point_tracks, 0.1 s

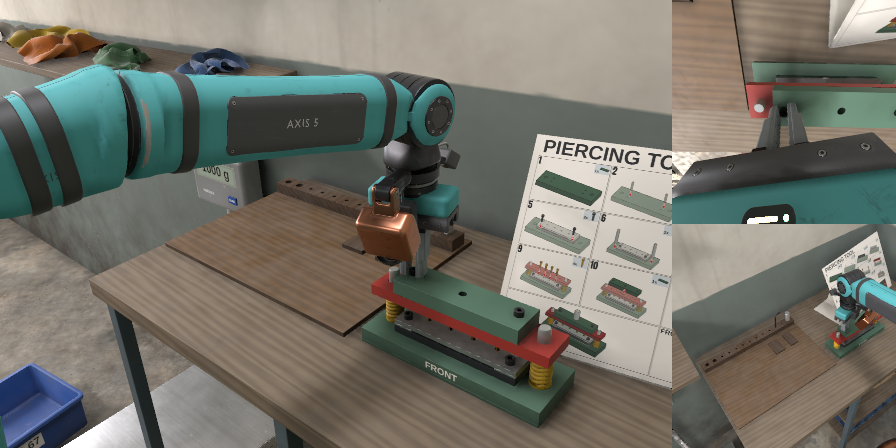R 108 58 860, 6 89 45, 88 16 -45, 12. Base. Camera 572, -6 -89 -45
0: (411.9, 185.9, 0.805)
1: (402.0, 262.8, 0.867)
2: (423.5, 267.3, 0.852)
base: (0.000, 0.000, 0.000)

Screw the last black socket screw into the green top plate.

0: (411.8, 185.4, 0.805)
1: (406.3, 262.7, 0.865)
2: (418.8, 266.5, 0.854)
